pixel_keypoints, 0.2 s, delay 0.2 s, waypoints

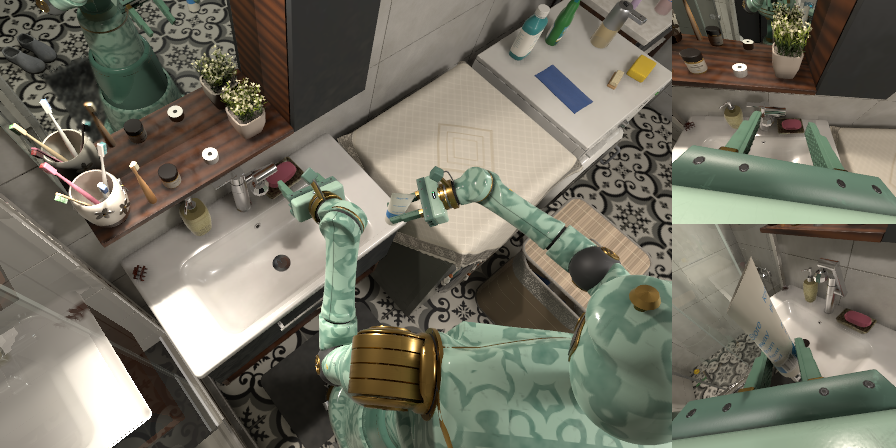R 142 -29 1108, -89 28 36, -11 -90 42, 30. L -87 -97 1014, -49 -47 73, 86 -40 32, 62. Camera 2157, 7 -43 -90

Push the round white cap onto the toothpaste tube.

R604459499557487505556475494 L448458544430408520402437517
